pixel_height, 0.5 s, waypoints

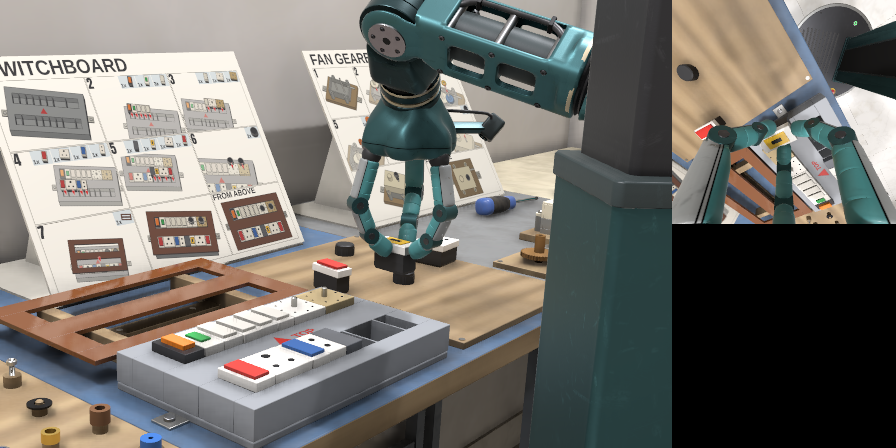R 81 243 941, 1 100 1, -24 1 -97, 22, tips 0 -19 151, 16 9 151, -17 10 151. Base. Camera 340, 1 23 97, 100 -4 0

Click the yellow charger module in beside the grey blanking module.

R365282082498492500486t500510495i489494494m514490492 B500500500
